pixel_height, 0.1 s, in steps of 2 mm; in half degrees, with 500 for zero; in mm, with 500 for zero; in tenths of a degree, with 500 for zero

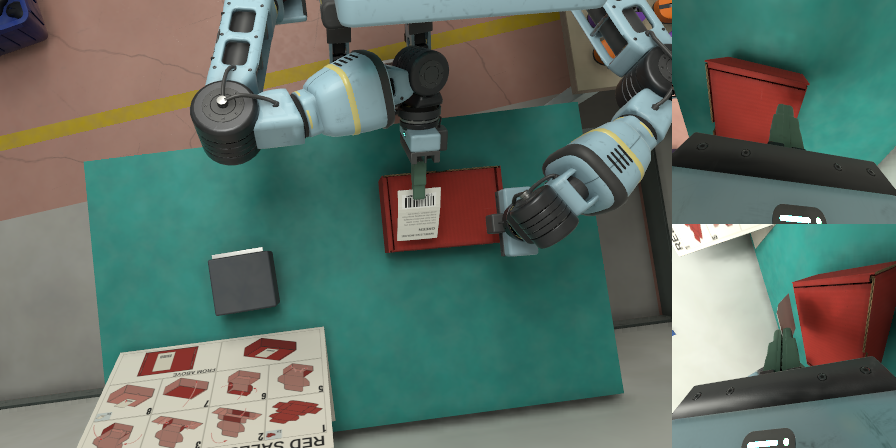R 155 892 116, 7 52 -85, -4 85 52, 0. L 310 942 59, 0 100 0, 8 0 -100, 0. Base. Camera 1869, 1 100 7, 100 -1 0

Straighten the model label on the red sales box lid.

R439186484497500499499 L496225463500500500500
